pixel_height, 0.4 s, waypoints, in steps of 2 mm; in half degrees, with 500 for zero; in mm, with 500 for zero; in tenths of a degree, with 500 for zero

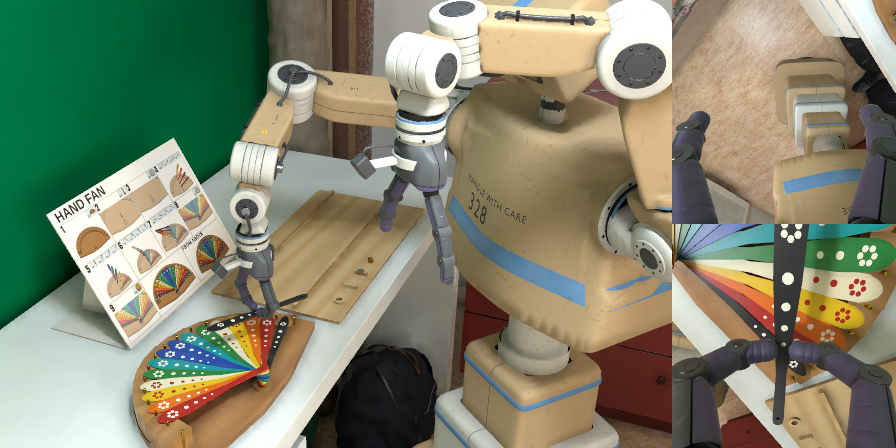R -150 864 1312, 0 100 1, -63 0 77, 8, tips 0 -13 130, 0 12 131. L 99 510 927, 0 100 0, -44 0 90, 126, tips 0 75 146, 0 -74 147. Base. Camera 1678, 0 46 89, 100 0 0

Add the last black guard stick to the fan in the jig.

R230351407499476501492t500506497i500490494 L414246584500500500500 B500500500
